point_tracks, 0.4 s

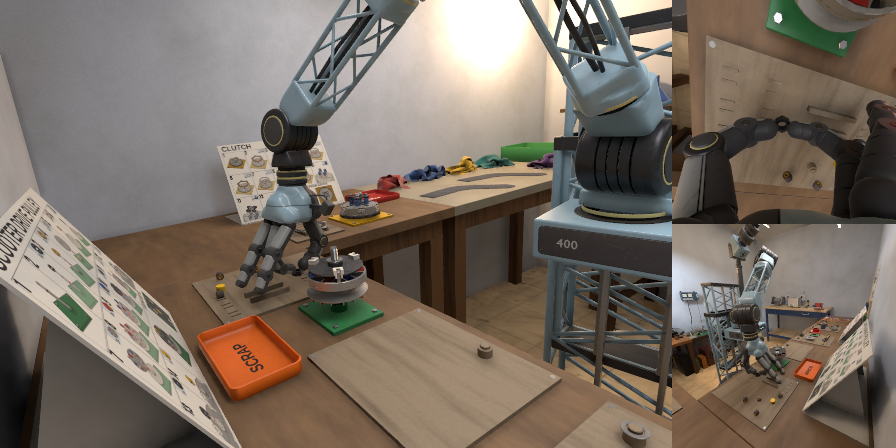R -81 95 814, 3 98 20, -69 16 -71, 11, tips 0 -20 158, 30 110 168, 0 15 160, -30 109 169. Base. Camera 321, -9 -96 -26
0: (292.7, 211.4, 0.791)
1: (301.2, 267.6, 0.826)
2: (289.5, 271.3, 0.803)
3: (0.000, -0.020, 0.158)
4: (0.030, 0.110, 0.168)
5: (0.000, 0.015, 0.160)
6: (-0.030, 0.109, 0.169)
base: (0.000, 0.000, 0.000)

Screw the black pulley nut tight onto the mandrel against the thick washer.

0: (297.8, 171.1, 0.728)
1: (304.5, 234.3, 0.758)
2: (300.2, 236.6, 0.740)
3: (0.000, -0.014, 0.155)
4: (0.030, 0.098, 0.175)
5: (0.000, 0.004, 0.155)
6: (-0.030, 0.103, 0.173)
